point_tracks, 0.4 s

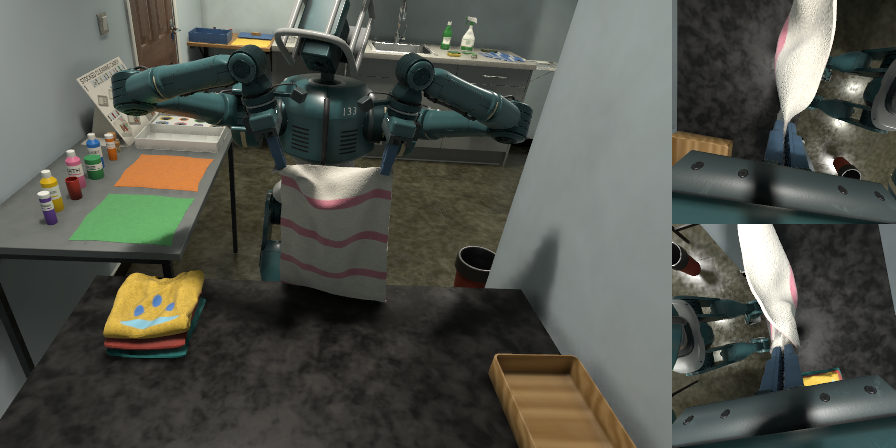R -120 -135 955, 23 83 51, 3 52 -85, 4. L 108 -122 965, -22 84 50, -3 -52 86, 4. Base. Camera 1540, 8 -85 -52
0: (261.8, 107.2, 0.894)
1: (280.0, 158.3, 0.965)
2: (279.1, 162.7, 0.945)
10: (400.4, 114.5, 0.906)
11: (383.8, 165.0, 0.976)
12: (385.1, 169.5, 0.955)
base: (0.000, 0.000, 0.000)

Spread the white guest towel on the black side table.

0: (254.7, 87.5, 0.873)
1: (273.6, 141.6, 0.943)
2: (272.8, 145.0, 0.926)
10: (398.1, 95.3, 0.886)
11: (381.4, 148.6, 0.954)
12: (382.5, 152.1, 0.937)
